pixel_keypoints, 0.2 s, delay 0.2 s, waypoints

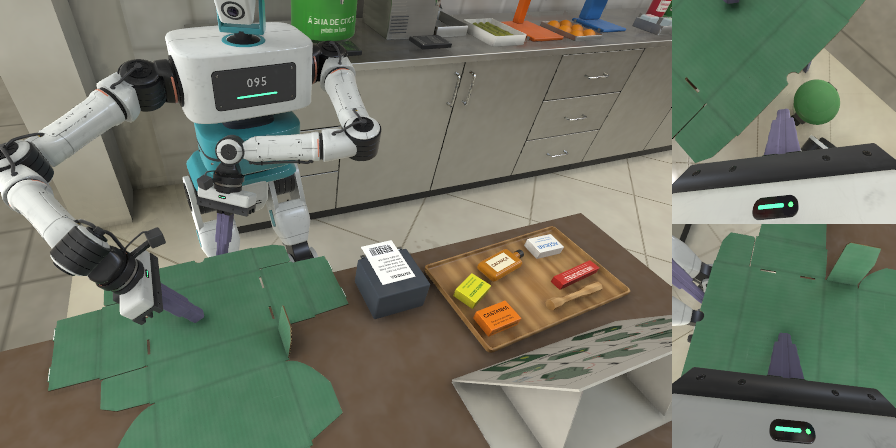R -281 180 796, 41 54 73, 37 63 -68, 0. L -281 74 983, -17 94 31, -96 -23 17, 0. Base. Camera 1502, 6 -74 -67

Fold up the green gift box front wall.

R316601511360630512361646507 L392478477382545479393550478 B500500500
